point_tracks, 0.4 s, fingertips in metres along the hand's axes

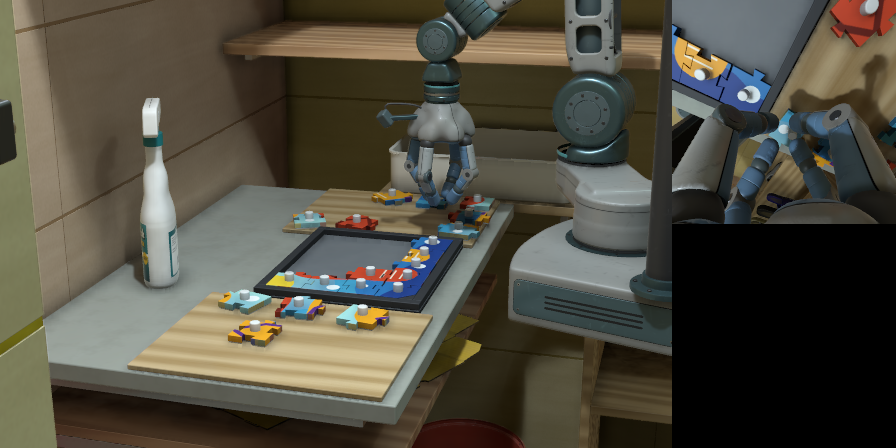R 177 -53 1900, 2 95 30, 57 -25 78, 23, tips 0 -21 157, 21 0 157, 0 22 157, -21 0 157. Base. Camera 614, -2 -95 -30
0: (440.3, 122.6, 1.865)
1: (433.2, 195.0, 1.884)
2: (445.9, 189.1, 1.917)
3 thumb: (0.000, -0.021, 0.157)
4 index: (0.021, 0.000, 0.157)
5 middle: (0.000, 0.022, 0.157)
6 ring: (-0.021, 0.000, 0.157)
base: (0.000, 0.000, 0.000)

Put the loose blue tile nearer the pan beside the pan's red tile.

0: (465.1, 112.6, 1.944)
1: (454.1, 181.2, 1.970)
2: (474.1, 177.5, 1.990)
3 thumb: (0.000, -0.020, 0.157)
